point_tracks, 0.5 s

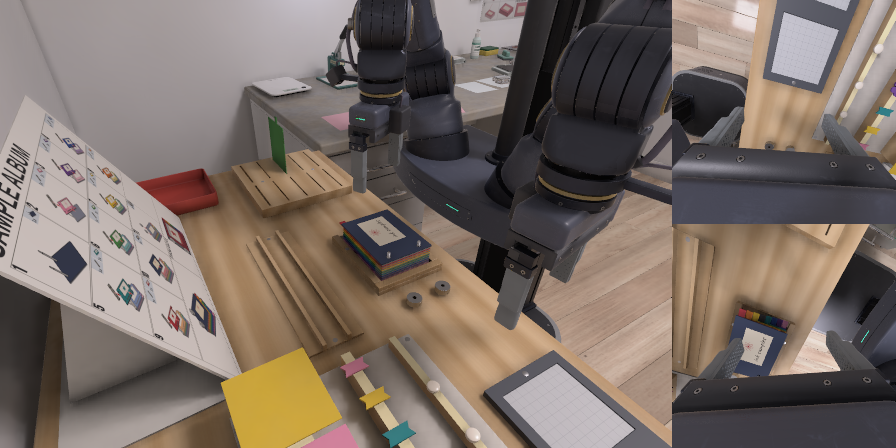R 71 -90 658, 3 83 56, 57 -48 67, 106. L 217 72 420, 2 83 56, -79 35 -50, 100. Base. Camera 413, -2 -83 -56
0: (379.5, 98.4, 0.590)
1: (357.1, 185.0, 0.615)
2: (394.2, 156.3, 0.700)
10: (571.5, 193.4, 0.352)
11: (503.6, 316.4, 0.390)
12: (563.3, 267.2, 0.450)
base: (0.000, 0.000, 0.000)

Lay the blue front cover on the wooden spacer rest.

0: (391.8, 129.7, 0.531)
1: (352.3, 216.4, 0.573)
2: (419.3, 194.0, 0.623)
10: (586.5, 196.2, 0.345)
11: (507.0, 314.9, 0.389)
12: (584.0, 276.1, 0.435)
base: (0.000, 0.000, 0.001)
